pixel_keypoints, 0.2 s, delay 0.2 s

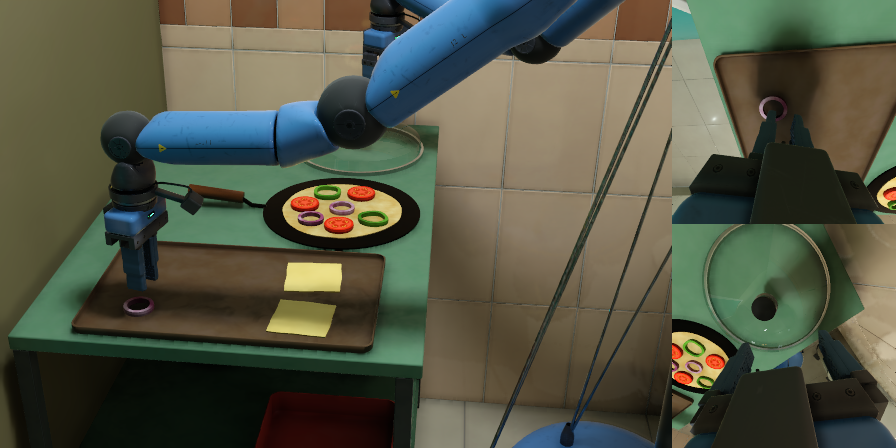R 99 -274 1942, 0 89 46, 59 -37 72, 94. L -289 79 1448, 0 89 46, 36 -43 83, 23. Base. Camera 786, 0 -89 -46

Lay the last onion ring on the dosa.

L302494510 B500500500
